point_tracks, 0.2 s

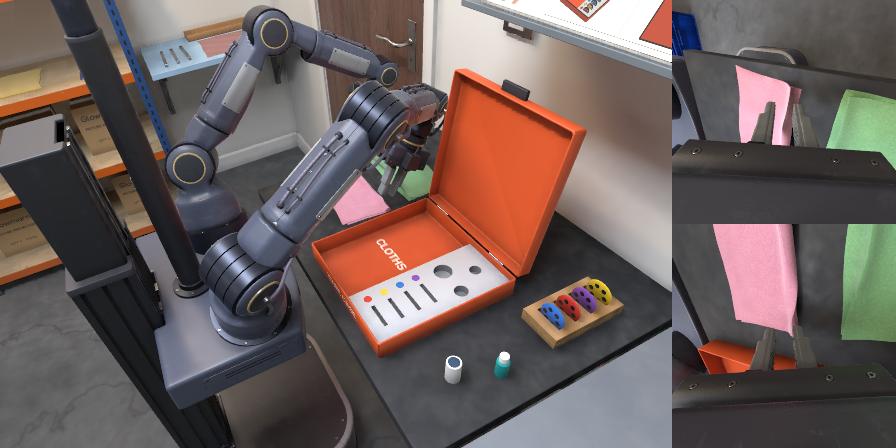R 124 -82 1113, -35 82 45, 85 7 52, 20. L 40 -200 1263, -34 82 46, 85 6 52, 20. Base. Camera 725, -10 -75 -65
0: (407.4, 144.1, 1.059)
1: (380.0, 188.1, 1.103)
2: (393.1, 189.9, 1.123)
10: (366.0, 108.8, 1.208)
11: (355.7, 150.9, 1.274)
12: (343.4, 148.7, 1.253)
base: (0.000, 0.000, 0.000)

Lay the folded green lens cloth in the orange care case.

0: (406.7, 136.4, 1.054)
1: (384.6, 183.2, 1.100)
2: (398.3, 183.7, 1.119)
10: (366.3, 102.5, 1.201)
11: (360.2, 145.4, 1.269)
12: (347.5, 144.4, 1.250)
